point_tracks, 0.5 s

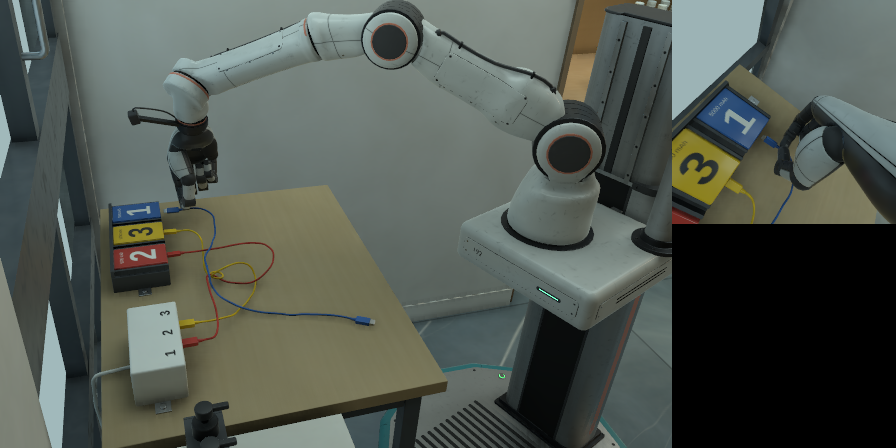R -323 -30 1437, 8 99 14, -31 -11 94, 0, tips 25 58 155, 27 74 158, 10 65 89, -14 61 79, -31 59 72. Base. Camera 773, 4 -85 -52
0: (180.4, 154.2, 1.420)
1: (187.2, 209.7, 1.427)
2: (186.3, 208.9, 1.446)
3: (0.025, 0.058, 0.155)
4: (0.027, 0.074, 0.158)
5: (0.010, 0.065, 0.089)
6: (-0.014, 0.061, 0.079)
7: (-0.031, 0.059, 0.072)
base: (0.000, 0.000, 0.000)

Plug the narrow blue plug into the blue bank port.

0: (178.7, 154.3, 1.423)
1: (186.0, 209.6, 1.427)
2: (185.2, 209.1, 1.446)
3: (0.026, 0.068, 0.149)
4: (0.028, 0.064, 0.152)
5: (0.010, 0.065, 0.088)
6: (-0.014, 0.061, 0.078)
7: (-0.031, 0.060, 0.071)
